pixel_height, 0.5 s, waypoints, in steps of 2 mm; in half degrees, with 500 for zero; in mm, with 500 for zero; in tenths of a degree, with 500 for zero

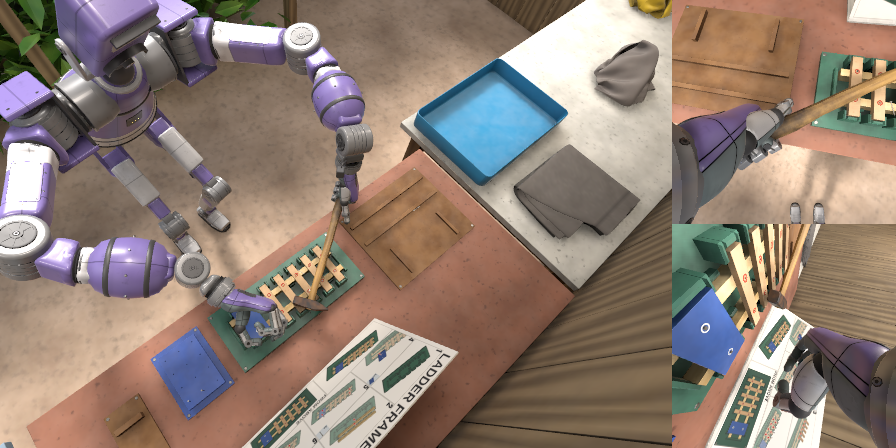R -81 858 113, 28 41 -87, 95 0 31, 7, tips 17 32 107, 18 63 108, 6 44 74, -10 41 66. L 41 922 493, -67 74 -9, -74 -64 23, 0, tips 64 -97 79, 22 -39 63, 6 -41 53, -12 -40 47. Base. Camera 1770, 7 90 42, 100 -8 0

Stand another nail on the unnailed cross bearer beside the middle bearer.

R266344456500500500499t500499500i500500500m500500499r500500499 L329192445496500501500t500501501i500499495m499497500r500498499 B500500500
